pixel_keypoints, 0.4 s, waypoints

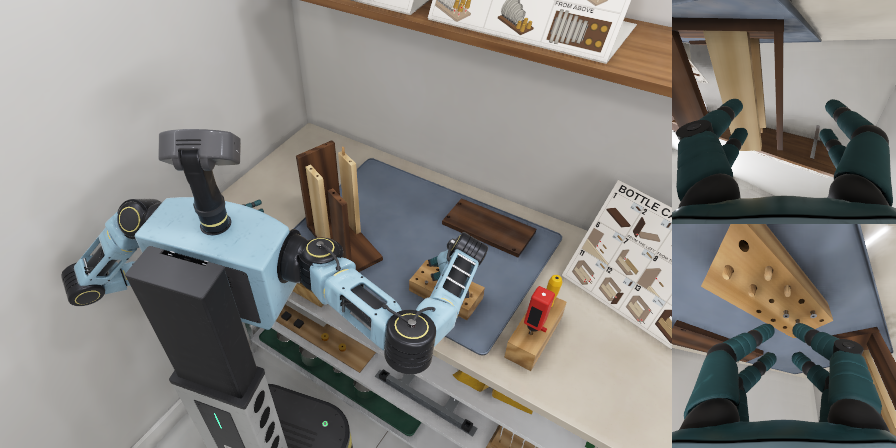R 289 118 1505, -3 26 97, -98 17 -7, 18, tips 18 -17 131, 19 17 131, -19 17 131, -19 -17 131. L -205 -20 1706, 85 -42 32, -52 -57 63, 86, tips 19 51 131, 19 -51 131, -19 -51 131, -19 51 131. Base. Camera 1291, -8 -70 -71

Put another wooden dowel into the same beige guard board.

R628578504626588503609592503t500500500i500500500m500500500r500500500 L393515500421473502439505498t500500500i500500500m500499500r500500500 B500500500
